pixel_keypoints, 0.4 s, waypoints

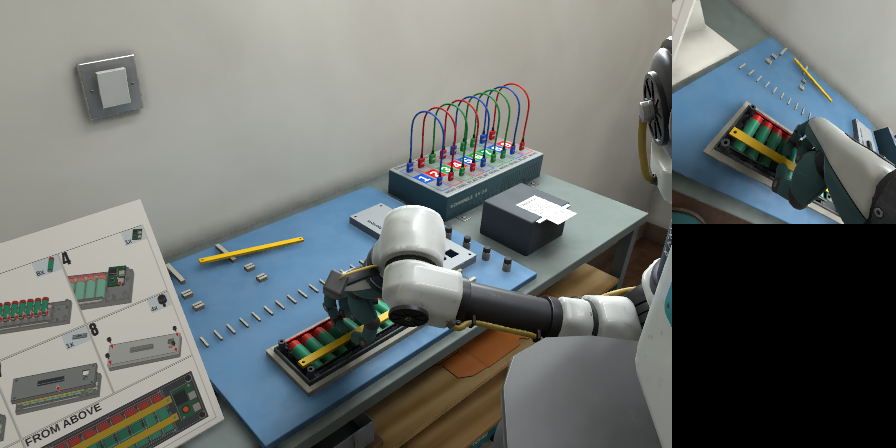R 22 164 820, 4 89 45, -60 -34 72, 6, tips 18 32 106, 18 60 108, 7 45 63, -10 43 56, -22 42 51. Base. Camera 595, -1 -86 -51

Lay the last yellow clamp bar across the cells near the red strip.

R512562499518673501509663497t500501500i500501500m500499511r500498507l500498505 B500500500
